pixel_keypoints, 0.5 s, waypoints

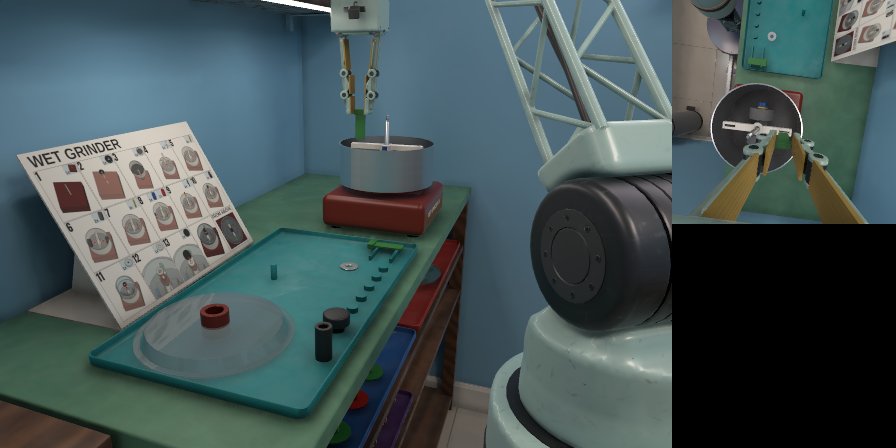R 57 -291 1280, 0 95 30, -93 -11 35, 31. Base. Camera 408, 0 -95 -31

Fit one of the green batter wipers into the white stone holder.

R522246502530324503513323501 B500500500
